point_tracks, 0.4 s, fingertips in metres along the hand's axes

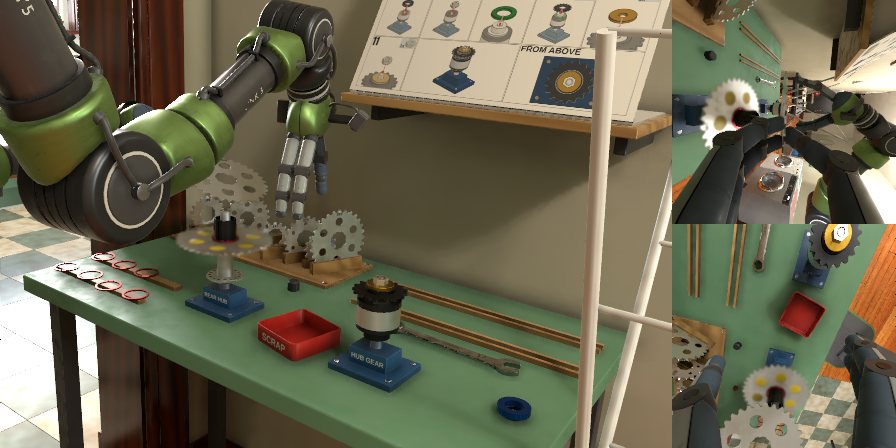R -42 -41 964, -5 96 28, -27 26 -93, 126, tips 0 -75 146, 12 74 147, -12 74 147. L -223 -101 1064, 86 44 -27, 28 -83 -48, 0, tips 0 7 144, 12 -7 146, -12 -6 146. Base. Camera 435, 5 -96 -28
0: (309.1, 110.1, 0.930)
1: (320.4, 184.1, 1.031)
2: (288.8, 206.5, 0.896)
3 thumb: (0.000, -0.075, 0.146)
4 index: (0.012, 0.074, 0.147)
5 middle: (-0.012, 0.074, 0.147)
10: (134.7, 128.4, 1.096)
11: (194.8, 153.6, 1.059)
12: (192.5, 164.7, 1.069)
13 thumb: (0.000, 0.007, 0.144)
14 index: (0.012, -0.007, 0.146)
15 middle: (-0.012, -0.006, 0.146)
base: (0.000, 0.000, 0.000)

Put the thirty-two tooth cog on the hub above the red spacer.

0: (309.0, 110.1, 0.930)
1: (320.3, 184.1, 1.031)
2: (288.7, 206.4, 0.896)
10: (137.1, 163.2, 1.104)
11: (194.2, 185.8, 1.057)
12: (191.9, 197.3, 1.065)
13 thumb: (0.000, -0.013, 0.133)
14 index: (0.012, 0.010, 0.138)
15 middle: (-0.012, 0.010, 0.138)
